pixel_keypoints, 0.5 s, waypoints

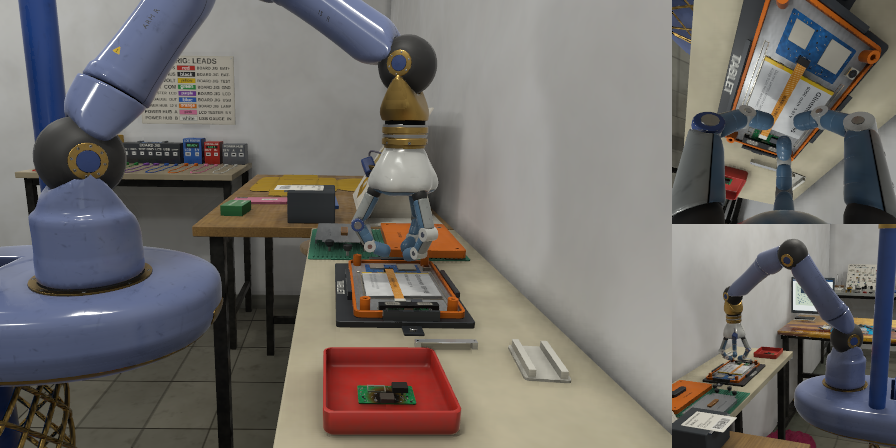R 89 44 677, -1 98 21, 100 2 -5, 25, tips 0 -21 133, 18 10 133, -17 10 133. Base. Camera 1047, 1 -98 -22

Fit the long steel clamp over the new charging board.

R566417499527544501598547498t500465515i531518516m469518516 B500500500
